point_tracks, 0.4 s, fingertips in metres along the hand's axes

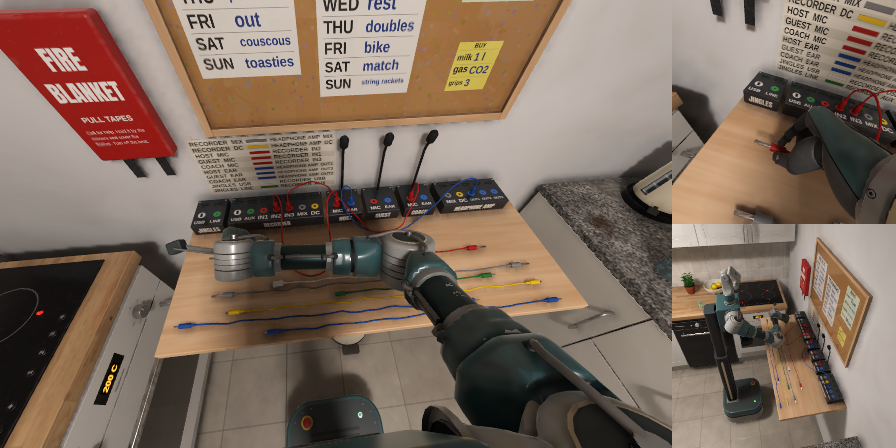R -289 85 650, -43 55 72, -5 -81 59, 2, tips 16 34 125, 16 58 126, 7 44 64, -10 42 57, -22 41 52. Base. Head -7 52. Camera 1541, 0 -62 -78
0: (231.5, 231.0, 0.563)
1: (225.1, 258.5, 0.643)
2: (226.8, 251.2, 0.656)
3 thumb: (0.016, 0.034, 0.125)
4 index: (0.016, 0.058, 0.126)
5 middle: (0.007, 0.044, 0.064)
6 ring: (-0.010, 0.042, 0.057)
7 little: (-0.022, 0.041, 0.052)
base: (0.000, 0.000, 0.000)
head: (-0.121, 0.900)

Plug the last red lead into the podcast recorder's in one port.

0: (234.4, 208.6, 0.575)
1: (229.2, 234.2, 0.663)
2: (231.4, 227.9, 0.674)
3 thumb: (0.016, 0.042, 0.123)
4 index: (0.017, 0.052, 0.124)
5 middle: (0.007, 0.044, 0.066)
6 ring: (-0.010, 0.042, 0.058)
7 little: (-0.022, 0.041, 0.053)
